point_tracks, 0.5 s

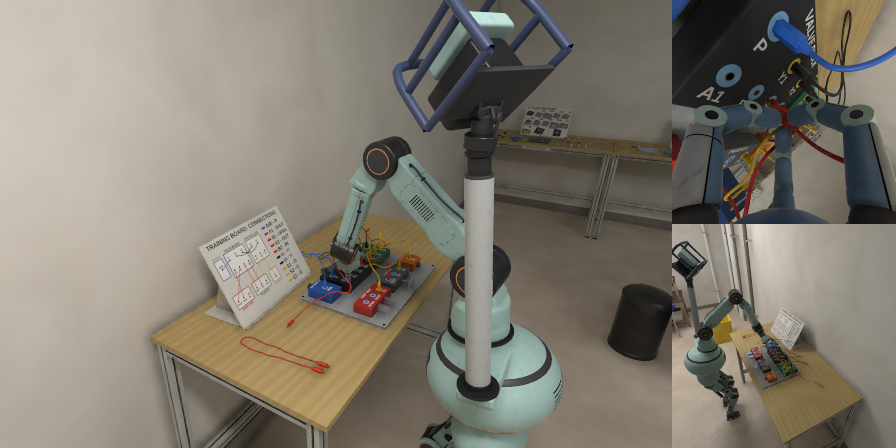R 51 150 1564, 10 27 96, 5 -96 27, 10, tips 0 -12 132, 12 6 133, -12 6 133. Base. Camera 1661, 0 -92 -39
0: (346.5, 257.1, 1.450)
1: (348.6, 267.3, 1.560)
2: (348.9, 259.5, 1.568)
3: (0.000, -0.012, 0.132)
4: (0.012, 0.006, 0.133)
5: (-0.012, 0.006, 0.133)
base: (0.000, 0.000, 0.000)

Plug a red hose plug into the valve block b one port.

0: (348.7, 258.4, 1.451)
1: (348.6, 268.2, 1.562)
2: (349.2, 262.9, 1.568)
3: (0.000, -0.011, 0.132)
4: (0.008, 0.007, 0.132)
5: (-0.008, 0.006, 0.132)
